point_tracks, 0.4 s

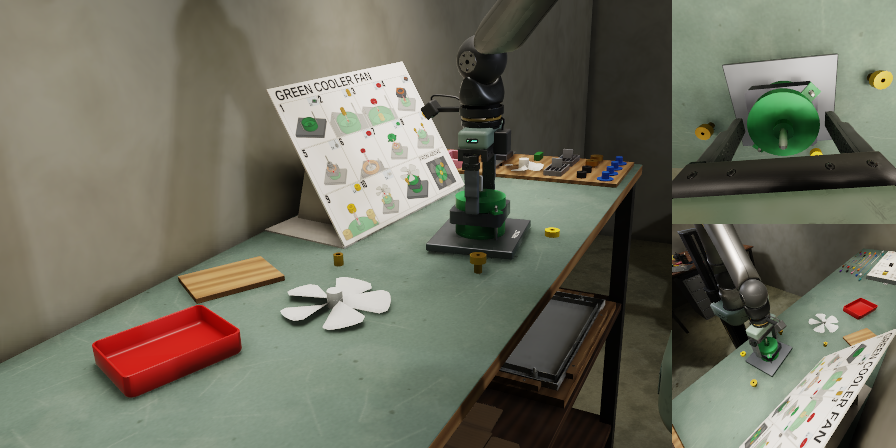R 241 -45 1088, 6 94 32, 43 -32 84, 98. Base. Camera 404, -7 -94 -33
0: (480.2, 124.3, 1.050)
1: (470.5, 206.5, 1.038)
2: (488.1, 186.3, 1.138)
base: (0.000, 0.000, 0.000)

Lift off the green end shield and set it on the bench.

0: (480.2, 124.1, 1.049)
1: (473.7, 202.8, 1.055)
2: (485.5, 189.2, 1.122)
